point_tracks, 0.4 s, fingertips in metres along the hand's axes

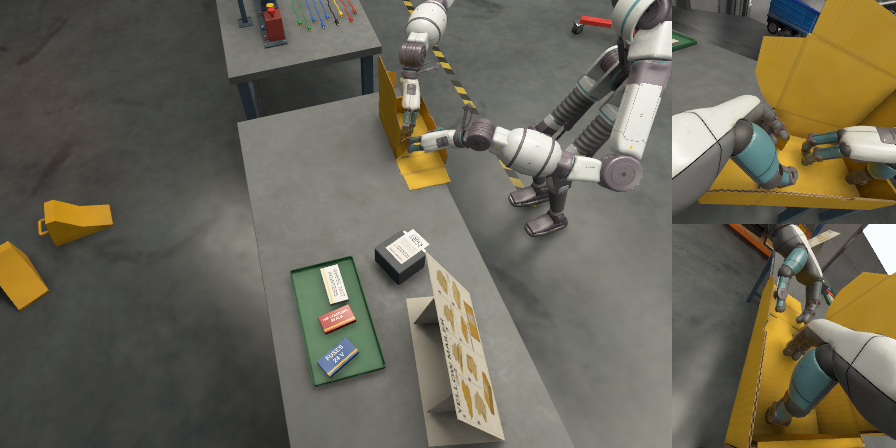R 283 -402 1899, -5 58 81, -10 80 -59, 100, tips 21 -3 153, 29 117 155, 6 118 155. L 313 -319 1786, -25 -23 94, 91 -40 14, 55, tips 22 -20 153, 30 -95 154, 5 -96 154. Base. Camera 2149, -8 -58 -81
0: (412.4, 96.5, 1.802)
1: (407.1, 110.6, 1.934)
2: (406.7, 131.3, 1.864)
3 thumb: (0.021, -0.003, 0.153)
4 index: (0.029, 0.117, 0.155)
5 middle: (0.006, 0.118, 0.155)
10: (434.0, 138.9, 1.673)
11: (428.6, 133.0, 1.791)
12: (410.8, 140.5, 1.781)
13 thumb: (0.022, -0.020, 0.153)
14 index: (0.030, -0.095, 0.154)
15 middle: (0.005, -0.096, 0.154)
base: (0.000, 0.000, 0.000)

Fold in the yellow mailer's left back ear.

0: (411.9, 99.8, 1.815)
1: (406.8, 113.3, 1.948)
2: (406.3, 134.2, 1.878)
3 thumb: (0.023, -0.001, 0.153)
4 index: (0.031, 0.122, 0.154)
10: (426.5, 135.3, 1.688)
11: (421.7, 129.7, 1.806)
12: (403.9, 137.1, 1.796)
13 thumb: (0.021, -0.020, 0.153)
14 index: (0.030, -0.095, 0.155)
